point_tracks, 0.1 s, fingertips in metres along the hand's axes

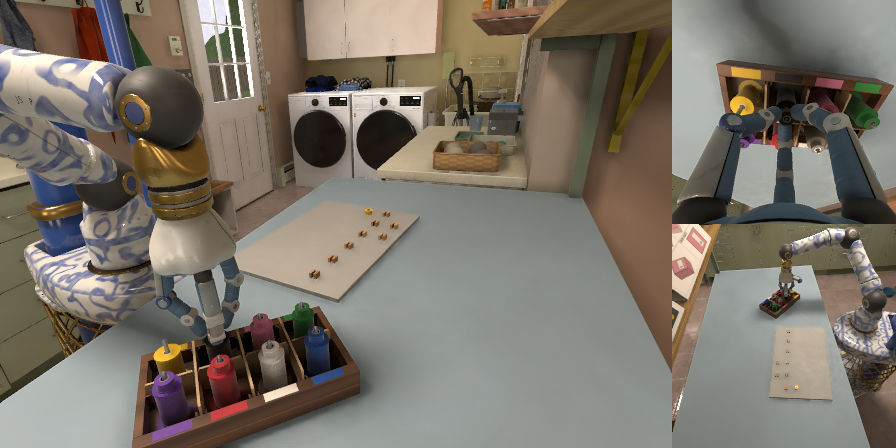R -150 122 449, 5 92 40, 100 -4 -3, 13, tips 0 -11 146, 14 9 147, -12 9 148. Base. Camera 365, -5 -92 -39
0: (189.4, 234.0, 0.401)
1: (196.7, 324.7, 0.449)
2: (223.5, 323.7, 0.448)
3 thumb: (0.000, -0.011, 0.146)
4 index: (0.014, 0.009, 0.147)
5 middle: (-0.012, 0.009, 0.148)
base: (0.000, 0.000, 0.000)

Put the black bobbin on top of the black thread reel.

0: (190.2, 238.4, 0.403)
1: (202.7, 328.0, 0.451)
2: (219.0, 327.5, 0.451)
3 thumb: (0.001, 0.000, 0.140)
4 index: (-0.008, -0.002, 0.134)
5 middle: (0.005, 0.002, 0.139)
